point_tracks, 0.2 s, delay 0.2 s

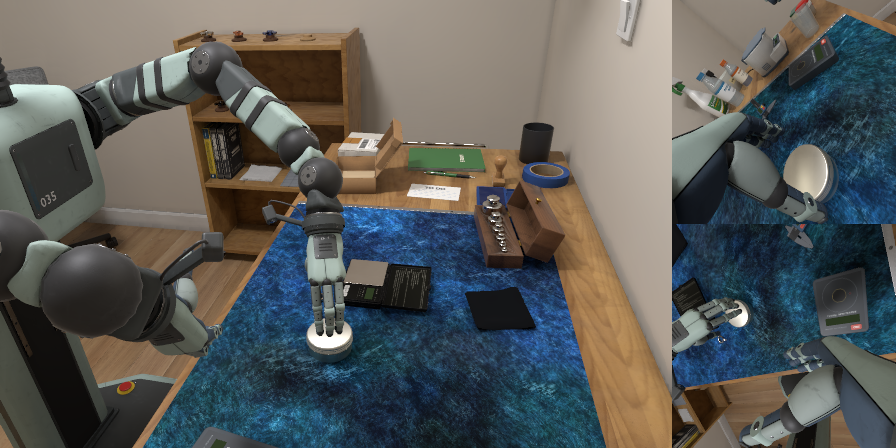R -157 82 578, -2 -32 95, 21 93 31, 81, tips 13 -10 103, 18 89 104, 3 90 105, -11 91 102. L -25 132 767, 1 90 43, -12 -43 90, 81, tips 12 10 103, 17 -88 105, 3 -89 105, -10 -90 102. Camera 562, -5 -87 -49
0: (169.4, 352.2, 0.464)
1: (186.9, 254.7, 0.562)
2: (212.4, 331.1, 0.594)
3: (0.013, -0.010, 0.103)
4: (0.018, 0.089, 0.104)
5: (0.003, 0.090, 0.105)
6: (-0.011, 0.091, 0.102)
10: (317.5, 239.3, 0.716)
11: (316.3, 290.6, 0.812)
12: (322.3, 328.6, 0.722)
13: (0.012, 0.010, 0.103)
14: (0.017, -0.088, 0.105)
15: (0.003, -0.089, 0.105)
16: (-0.010, -0.090, 0.102)

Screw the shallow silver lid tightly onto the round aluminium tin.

0: (169.5, 352.0, 0.464)
1: (187.0, 254.6, 0.562)
2: (212.5, 331.0, 0.594)
4: (0.018, 0.090, 0.105)
10: (304.5, 202.8, 0.729)
11: (292.4, 264.9, 0.811)
12: (311.0, 291.8, 0.722)
14: (0.017, -0.089, 0.104)
15: (0.003, -0.090, 0.105)
